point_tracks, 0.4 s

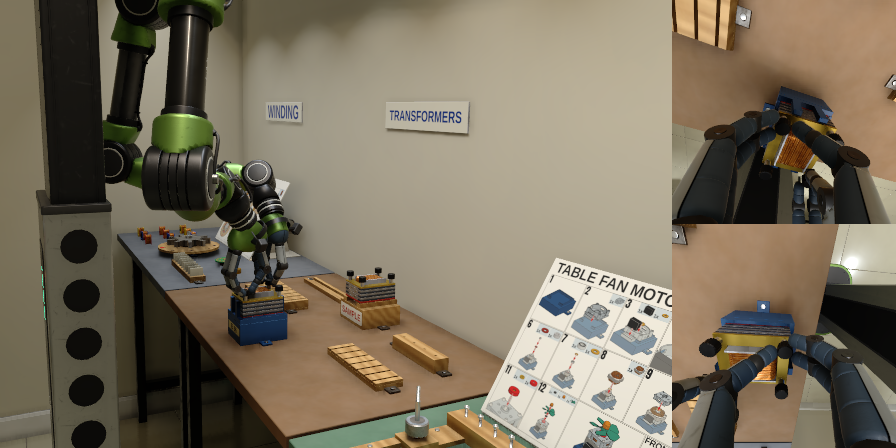R -198 142 1446, -6 98 19, -81 6 -59, 13, tips 0 -16 145, 12 13 147, -12 15 147. L -155 126 1538, -8 98 15, 63 17 -76, 15, tips 0 18 145, 12 -14 147, -12 -16 147. Base. Camera 1340, 2 -98 -17
0: (247.0, 234.1, 1.424)
1: (251.5, 286.4, 1.456)
2: (238.2, 288.2, 1.437)
3: (0.000, -0.016, 0.145)
4: (0.012, 0.013, 0.147)
5: (-0.012, 0.015, 0.147)
10: (272.1, 226.6, 1.520)
11: (273.0, 278.8, 1.525)
12: (264.7, 275.3, 1.551)
13: (0.000, 0.018, 0.145)
14: (0.012, -0.014, 0.147)
15: (-0.012, -0.016, 0.147)
base: (0.000, 0.000, 0.000)

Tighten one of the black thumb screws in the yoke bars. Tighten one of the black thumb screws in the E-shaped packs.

0: (247.2, 233.4, 1.426)
1: (248.5, 285.1, 1.462)
2: (241.2, 288.2, 1.434)
3: (0.000, -0.018, 0.146)
4: (0.012, 0.007, 0.147)
5: (-0.012, 0.013, 0.147)
10: (271.1, 226.0, 1.522)
11: (274.4, 277.3, 1.533)
12: (264.7, 276.1, 1.542)
13: (0.000, 0.012, 0.145)
14: (0.012, -0.011, 0.146)
15: (-0.012, -0.011, 0.147)
